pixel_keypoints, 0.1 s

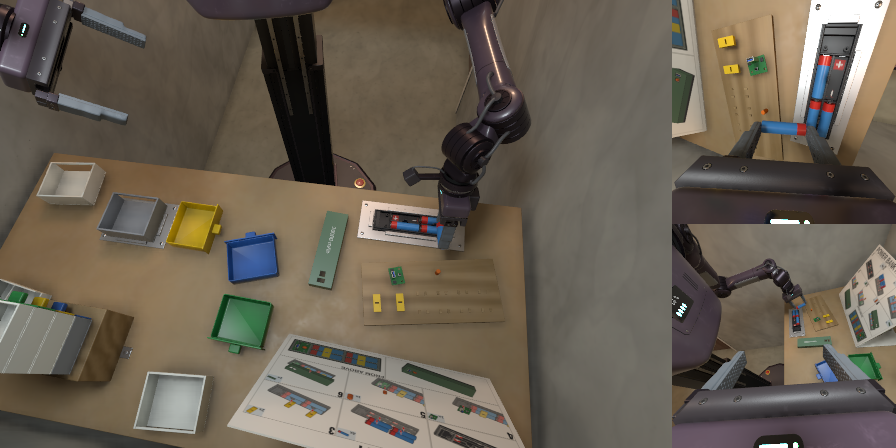R -286 -201 491, 84 19 52, -9 97 -21, 110. L 227 13 762, 2 68 73, 14 -73 67, 64. Base. Camera 806, -5 -40 -92

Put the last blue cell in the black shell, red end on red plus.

R178220501 L608433513589479509603517515 B500500500
